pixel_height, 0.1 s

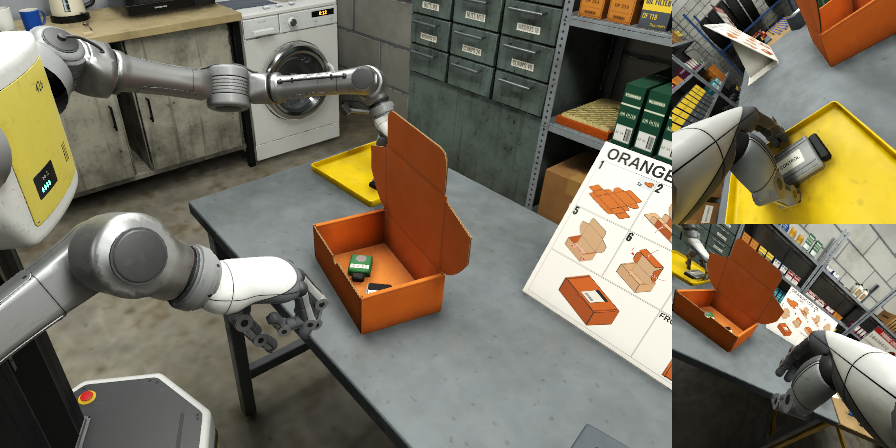R -74 465 471, 18 98 9, 89 -20 42, 26, tips 15 30 134, 25 71 136, 7 72 135, -11 44 72. L 127 641 1193, 0 100 0, -64 0 77, 70, tips 12 -8 134, 26 -94 136, 7 -94 135, -11 -43 71. Base. Camera 667, -1 55 84, 100 3 0

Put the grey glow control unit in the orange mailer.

R284331202500500500499t500500500m500500499r500500500 L393174026500500500490t501494500i500504500m500505500r500500500 B500500500
